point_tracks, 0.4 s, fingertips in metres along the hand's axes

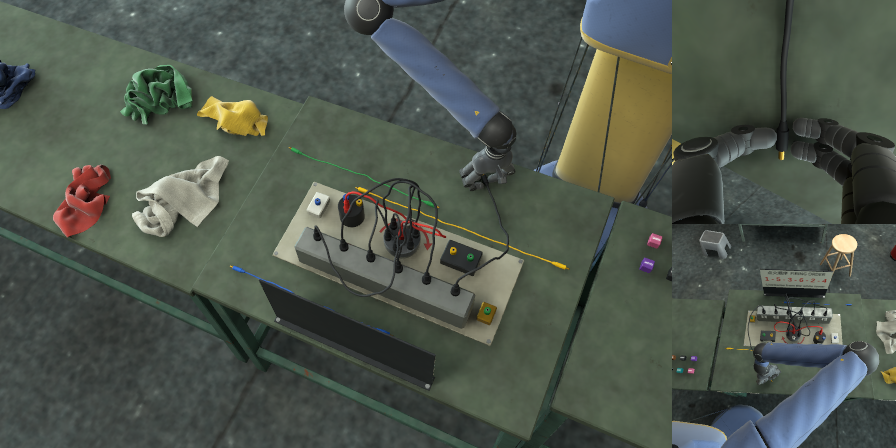R 441 -126 2020, 3 41 91, -98 19 -5, 17, tips 0 -20 158, 15 19 160, -15 19 160. Base. Camera 2623, -9 -47 -88
0: (490.7, 160.7, 1.911)
1: (489.7, 179.6, 2.021)
2: (477.6, 181.9, 2.019)
3 thumb: (0.000, -0.020, 0.158)
4 index: (0.015, 0.019, 0.160)
5 middle: (-0.015, 0.019, 0.160)
base: (0.000, 0.000, 0.000)

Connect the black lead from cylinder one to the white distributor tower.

0: (490.7, 161.0, 1.912)
1: (488.8, 180.0, 2.022)
2: (478.3, 182.0, 2.020)
3 thumb: (0.000, -0.016, 0.159)
4 index: (0.015, 0.014, 0.161)
5 middle: (-0.015, 0.014, 0.160)
